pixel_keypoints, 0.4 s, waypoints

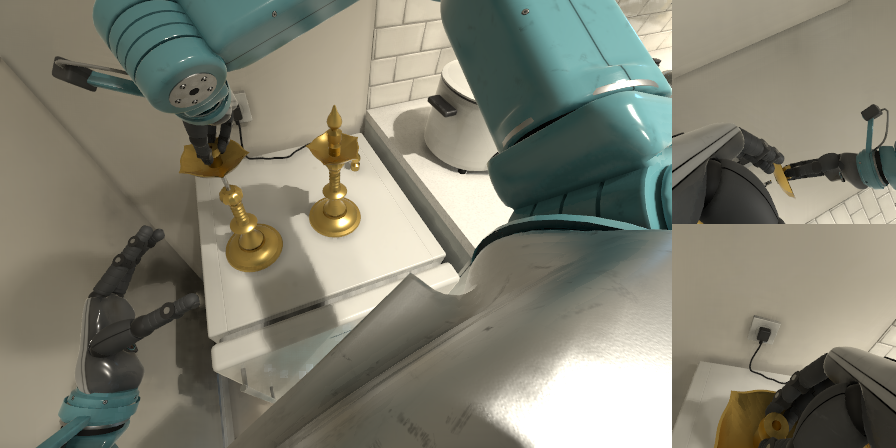R -193 -117 426, -31 53 79, 13 -79 59, 16, tips 14 28 124, 24 60 126, 6 59 125. L -197 50 316, 69 -71 10, 67 59 -44, 96, tips 15 12 123, 21 -106 124, 4 -106 125. Base. Head -43 53. Camera 562, 0 -60 -80

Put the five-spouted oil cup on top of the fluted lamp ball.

R368281501374395521380382498t504517495i498489496m500493497 L250680499 B500500500 E500500
